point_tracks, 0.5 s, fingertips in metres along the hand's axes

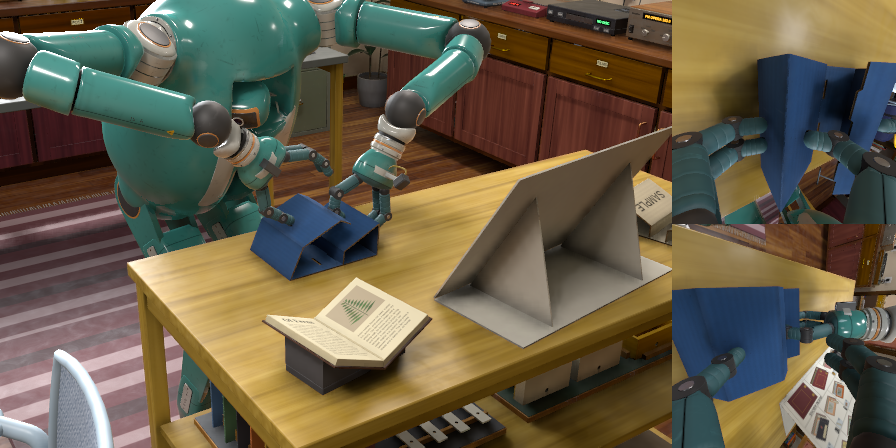R -55 -52 1484, 61 43 66, 56 -83 3, 89, tips 0 -52 145, 12 54 147, -12 54 146. L 23 5 1567, -44 90 9, -71 -28 -64, 35, tips 0 28 127, 12 -24 130, -12 -24 130. Base. Camera 687, 1 -91 -41
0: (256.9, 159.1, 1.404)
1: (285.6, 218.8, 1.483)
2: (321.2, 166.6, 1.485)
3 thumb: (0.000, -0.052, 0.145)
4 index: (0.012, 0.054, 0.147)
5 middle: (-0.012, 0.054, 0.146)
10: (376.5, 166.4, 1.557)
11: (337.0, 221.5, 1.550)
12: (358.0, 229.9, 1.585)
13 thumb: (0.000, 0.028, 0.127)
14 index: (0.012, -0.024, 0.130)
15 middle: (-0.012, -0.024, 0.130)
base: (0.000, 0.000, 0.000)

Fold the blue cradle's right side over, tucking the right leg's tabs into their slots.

0: (231.2, 151.1, 1.369)
1: (264.6, 211.1, 1.450)
2: (300.1, 154.3, 1.448)
3 thumb: (0.000, -0.056, 0.145)
5 middle: (-0.012, 0.054, 0.147)
10: (375.8, 170.1, 1.559)
11: (339.6, 226.5, 1.558)
12: (354.8, 232.3, 1.584)
13 thumb: (0.000, 0.023, 0.128)
14 index: (0.012, -0.022, 0.129)
15 middle: (-0.012, -0.022, 0.130)
base: (0.000, 0.000, -0.001)
